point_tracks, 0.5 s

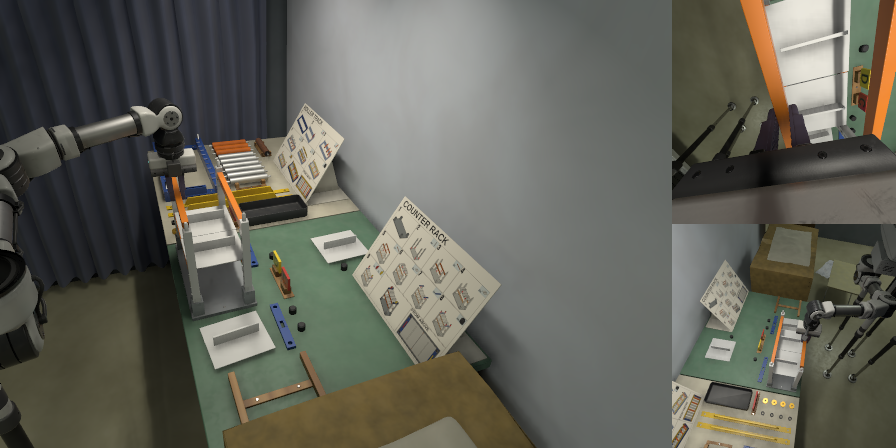R -423 -77 1196, -6 83 56, 92 -17 36, 15. Base. Camera 908, 6 -84 -55
0: (170.1, 152.9, 1.129)
1: (169.5, 195.1, 1.190)
2: (183.3, 193.1, 1.203)
base: (0.000, 0.000, 0.000)

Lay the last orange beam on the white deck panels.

0: (170.8, 157.7, 1.137)
1: (173.2, 199.0, 1.200)
2: (181.1, 197.8, 1.207)
